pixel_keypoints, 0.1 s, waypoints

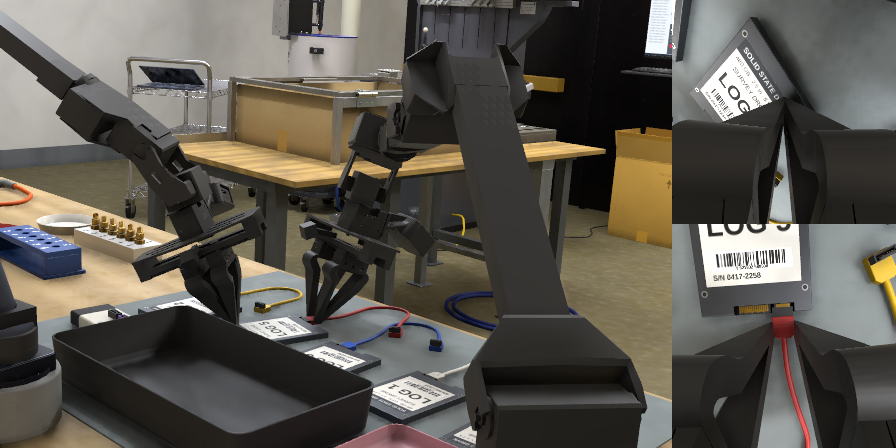R -19 103 1089, -34 94 4, -52 -22 83, 13. L -114 104 1038, 40 90 19, -91 35 22, 0. Camera 1206, 5 -97 -22

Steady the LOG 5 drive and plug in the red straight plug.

R516486498487636500475624497 L352493499391641500405632500
